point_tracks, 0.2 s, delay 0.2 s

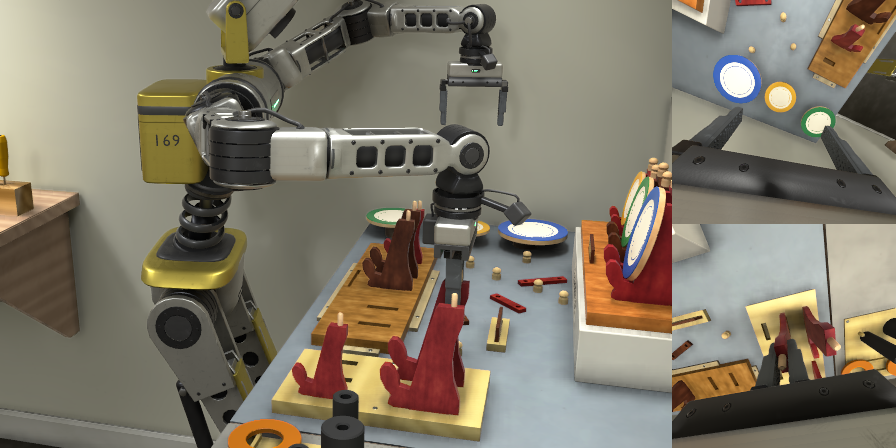R 166 100 1190, 0 95 31, -25 30 -92, 11. L 291 -224 1813, -1 95 31, -100 -2 5, 110. Base. Camera 640, 0 -95 -31
0: (456.5, 212.6, 1.153)
1: (454.2, 289.9, 1.204)
2: (451.4, 298.3, 1.176)
10: (474.0, 61.7, 1.776)
11: (440.4, 117.8, 1.816)
12: (501.4, 118.7, 1.810)
base: (0.000, 0.000, 0.000)

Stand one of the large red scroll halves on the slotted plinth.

0: (443.1, 187.5, 1.205)
1: (440.9, 263.9, 1.252)
2: (439.0, 268.7, 1.233)
